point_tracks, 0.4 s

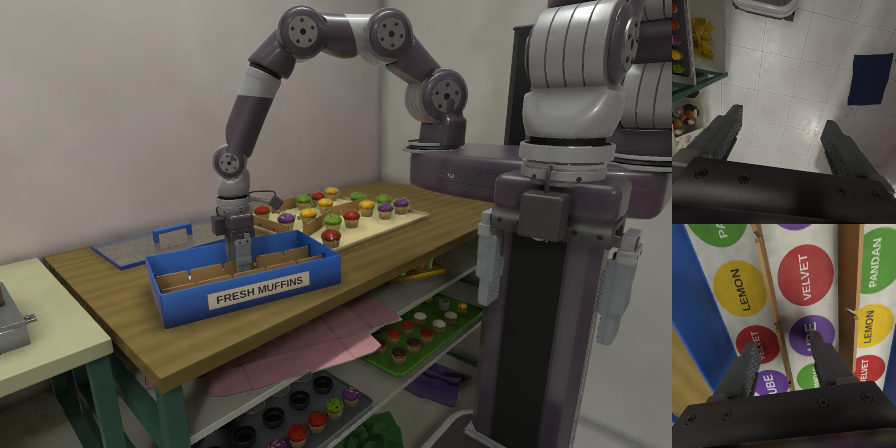R -206 89 871, 1 96 28, 50 24 -83, 60. L 194 77 383, 2 96 28, 72 18 -67, 94. Base. Camera 358, -2 -96 -28
0: (233.6, 210.3, 0.837)
1: (232.6, 259.1, 0.904)
2: (244.2, 271.2, 0.838)
10: (559.9, 178.6, 0.350)
11: (614.0, 326.6, 0.346)
12: (483.7, 287.8, 0.421)
base: (0.000, 0.000, 0.000)

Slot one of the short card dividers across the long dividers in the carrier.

0: (232.8, 189.2, 0.832)
1: (232.5, 239.7, 0.900)
2: (243.0, 250.6, 0.832)
10: (560.0, 178.8, 0.350)
11: (614.1, 326.9, 0.345)
12: (483.7, 288.0, 0.421)
